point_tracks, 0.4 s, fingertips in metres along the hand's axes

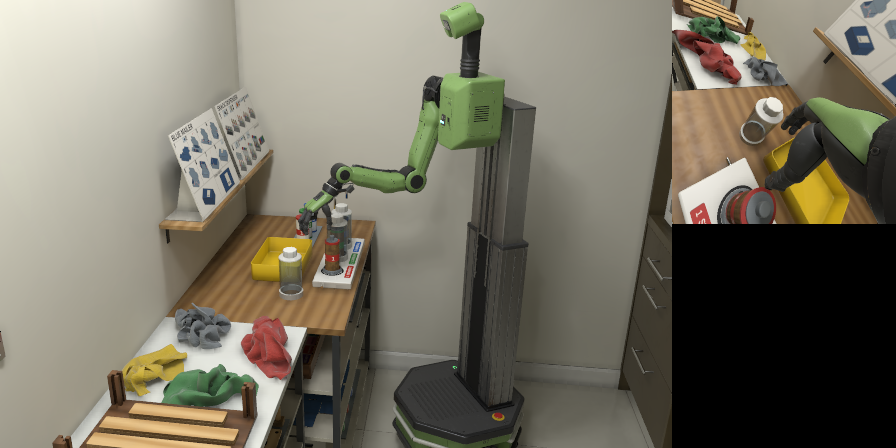R -69 18 2467, 0 93 36, -91 15 -39, 78, tips 15 0 124, 24 93 125, 6 93 125, -10 40 65. Base. Camera 1141, -1 -93 -37
0: (315.8, 196.9, 2.423)
1: (328.4, 226.0, 2.486)
2: (303.7, 230.1, 2.448)
3 thumb: (0.015, 0.000, 0.124)
4 index: (0.024, 0.093, 0.125)
5 middle: (0.006, 0.093, 0.125)
6 ring: (-0.010, 0.040, 0.065)
base: (0.000, 0.000, 0.000)

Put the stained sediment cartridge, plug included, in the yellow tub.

0: (329.6, 200.0, 2.476)
1: (342.2, 228.6, 2.535)
2: (317.4, 232.2, 2.504)
5 middle: (0.006, 0.094, 0.125)
